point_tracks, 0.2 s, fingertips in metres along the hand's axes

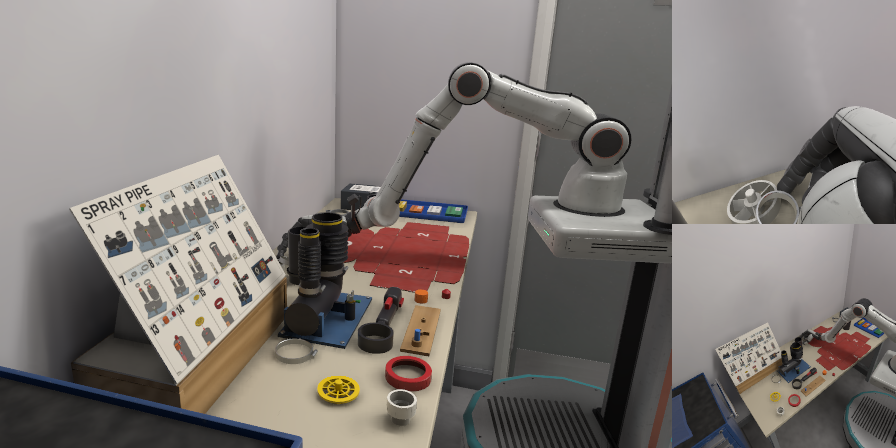R -130 95 1478, -61 74 -29, -71 -35 61, 25, tips 22 34 177, 21 99 179, 9 61 105, -14 57 93, -30 56 85. Base. Camera 586, 1 -95 -32
0: (315.1, 225.3, 1.513)
1: (293.9, 259.9, 1.464)
2: (283.5, 253.9, 1.492)
3 thumb: (0.022, 0.034, 0.177)
4 index: (0.021, 0.099, 0.179)
5 middle: (0.009, 0.061, 0.105)
6 ring: (-0.014, 0.057, 0.093)
7 little: (-0.030, 0.056, 0.085)
base: (0.000, 0.000, 0.000)

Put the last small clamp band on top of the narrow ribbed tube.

0: (315.0, 225.3, 1.513)
1: (292.1, 258.9, 1.469)
2: (285.3, 254.9, 1.487)
3 thumb: (0.022, 0.035, 0.176)
4 index: (0.021, 0.096, 0.178)
